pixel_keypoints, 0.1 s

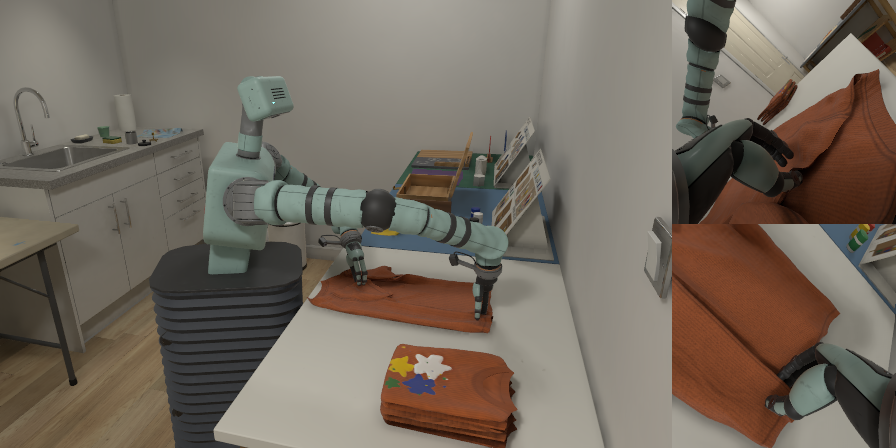R 354 227 1263, -16 98 -8, 37 14 92, 16, tips 13 24 105, 17 53 106, 3 54 105. L 65 163 1444, 15 99 0, -28 4 96, 17, tips 13 -25 104, 18 -54 105, 4 -54 105. Base. Camera 690, -3 -94 -35

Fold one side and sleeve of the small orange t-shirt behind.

R648560505640631502642630507t500500500i501501500m500500500 L514519505518579508524580502t500504500i500496500m500496500 B500500500
